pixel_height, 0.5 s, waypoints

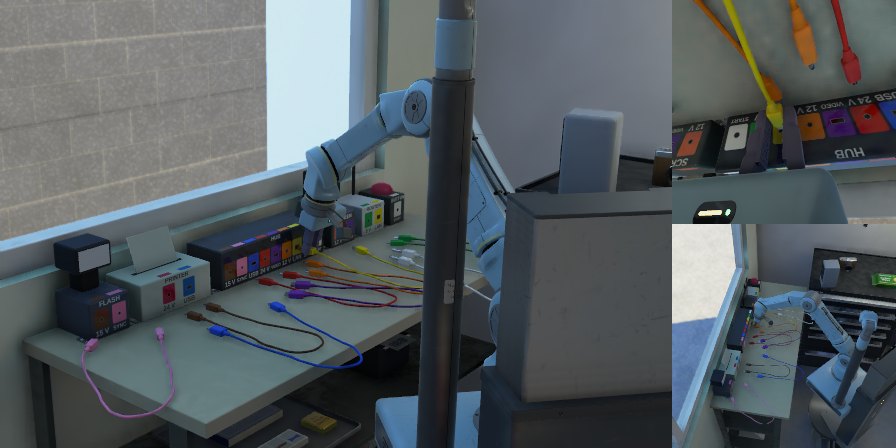R -50 608 1807, -21 96 17, -62 0 -79, 14. Base. Camera 651, 0 29 96, 100 -1 0

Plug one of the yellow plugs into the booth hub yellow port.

R303246043500500500486
